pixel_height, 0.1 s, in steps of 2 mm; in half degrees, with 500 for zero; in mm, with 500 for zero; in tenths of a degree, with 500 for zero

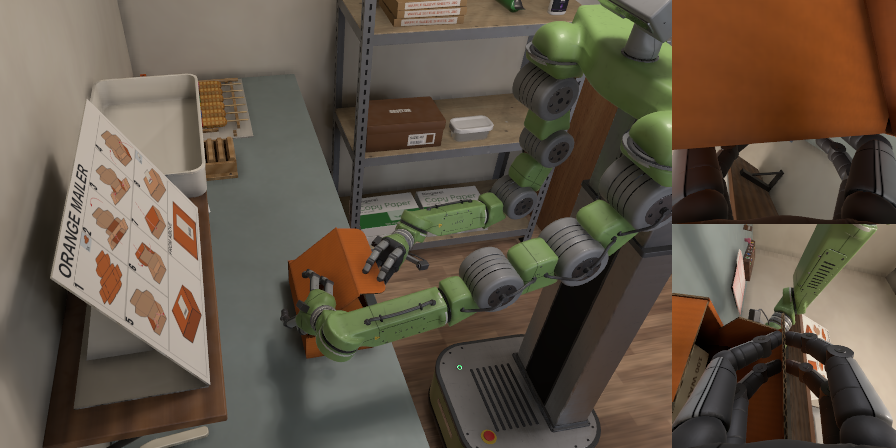R 110 940 907, -47 -16 -87, 23 -97 6, 0, tips 19 -7 143, 18 6 143, -18 5 143, -18 -8 143. L -47 999 892, -33 49 81, -46 66 -59, 81, tips 18 49 147, 18 -48 146, -18 -48 147, -18 48 147. Base. Camera 1889, 2 66 75, 100 -3 0

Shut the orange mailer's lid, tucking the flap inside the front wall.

R369277472497501516500t500511495i500477487m500479487r500526484 L302297444502499498497t500497500i500500500m500500500r500500500 B500500500
